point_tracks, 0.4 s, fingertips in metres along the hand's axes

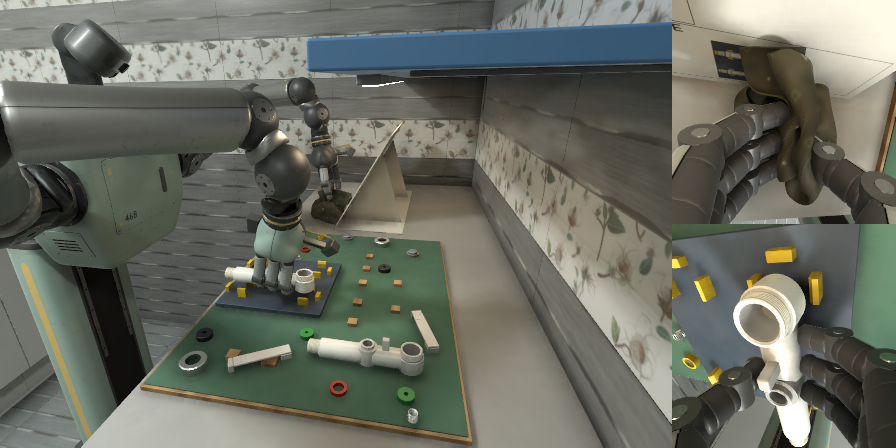R -100 93 654, -12 70 71, -26 66 -70, 20, tips 0 -20 144, 23 17 146, 0 18 146, -23 17 146. L -17 -88 1086, 17 97 18, -18 21 -96, 6, tips 0 17 145, 23 -6 146, 0 -7 147, -23 -7 147. Base. Camera 397, -2 -93 -37
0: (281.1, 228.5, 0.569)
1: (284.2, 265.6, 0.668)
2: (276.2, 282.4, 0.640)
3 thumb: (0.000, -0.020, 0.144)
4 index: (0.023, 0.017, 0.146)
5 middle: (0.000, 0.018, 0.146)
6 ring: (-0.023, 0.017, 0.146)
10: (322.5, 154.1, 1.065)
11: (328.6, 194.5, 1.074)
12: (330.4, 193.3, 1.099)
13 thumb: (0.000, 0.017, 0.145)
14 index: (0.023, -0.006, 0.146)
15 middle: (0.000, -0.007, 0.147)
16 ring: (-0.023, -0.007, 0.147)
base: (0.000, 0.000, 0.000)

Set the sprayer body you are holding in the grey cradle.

0: (280.8, 228.1, 0.569)
1: (282.7, 268.2, 0.663)
2: (277.5, 279.0, 0.645)
3 thumb: (0.000, -0.005, 0.139)
4 index: (0.023, 0.009, 0.143)
5 middle: (0.000, 0.009, 0.143)
6 ring: (-0.023, 0.012, 0.144)
10: (321.7, 166.7, 1.076)
11: (328.5, 206.3, 1.089)
12: (330.3, 204.8, 1.111)
13 thumb: (0.000, 0.015, 0.145)
15 middle: (0.000, -0.006, 0.146)
